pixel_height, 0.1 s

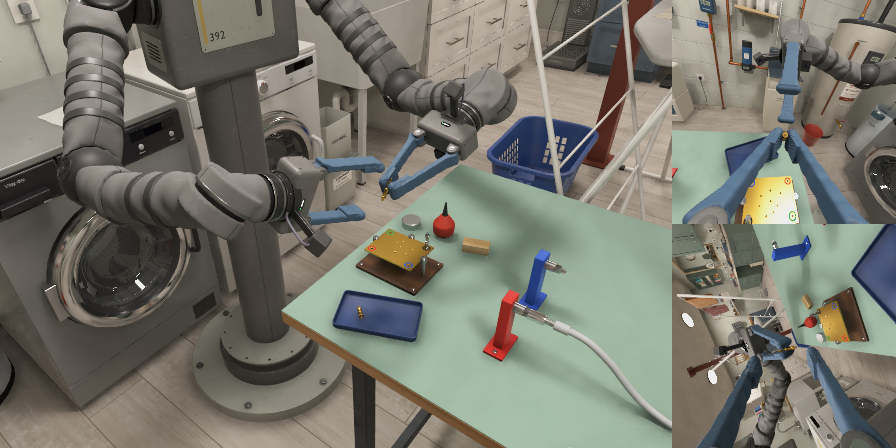R 23 421 680, 71 34 61, -35 93 -10, 70. L 72 445 723, -73 36 -58, -63 -4 77, 4. Camera 639, -2 58 81, 100 4 0

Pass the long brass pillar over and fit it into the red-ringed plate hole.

R347202196524492498500 L378204146512499483496
